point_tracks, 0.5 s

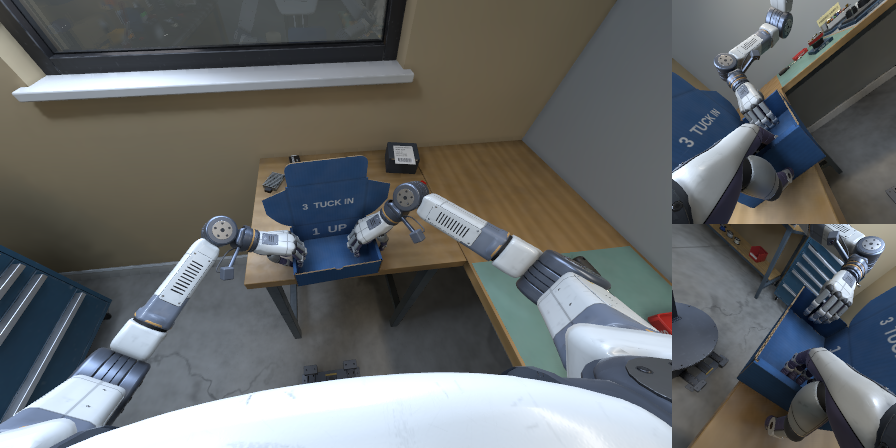R 101 80 727, 8 60 80, -98 20 -4, 60, tips 15 9 124, 21 84 125, 4 85 125, -13 85 121, -28 87 109. L -120 113 687, 27 57 78, -95 26 14, 3, tips 17 -42 122, 23 -60 125, 4 -60 124, -12 -59 121, -27 -62 109. Base. Head -7 52. Camera 1502, 0 -62 -79
0: (369.5, 226.0, 0.631)
1: (380.9, 246.5, 0.729)
2: (355.4, 251.8, 0.725)
3: (0.015, 0.009, 0.124)
4: (0.021, 0.084, 0.125)
5: (0.004, 0.085, 0.125)
6: (-0.013, 0.085, 0.121)
7: (-0.028, 0.087, 0.109)
10: (273.9, 241.3, 0.594)
11: (289.8, 263.2, 0.689)
12: (297.2, 261.3, 0.686)
13: (0.017, -0.042, 0.122)
14: (0.023, -0.060, 0.125)
15: (0.004, -0.060, 0.124)
16: (-0.012, -0.059, 0.121)
17: (-0.027, -0.062, 0.109)
base: (0.000, 0.000, 0.000)
head: (-0.117, 0.909)

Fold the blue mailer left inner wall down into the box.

0: (368.2, 228.4, 0.638)
1: (381.7, 248.1, 0.735)
2: (354.4, 254.0, 0.732)
4: (0.020, 0.092, 0.126)
5: (0.004, 0.089, 0.127)
10: (280.2, 244.7, 0.610)
11: (292.0, 266.2, 0.706)
12: (298.5, 264.8, 0.704)
13: (0.021, -0.073, 0.104)
14: (0.020, -0.042, 0.117)
15: (0.004, -0.052, 0.121)
16: (-0.012, -0.055, 0.120)
17: (-0.028, -0.059, 0.108)
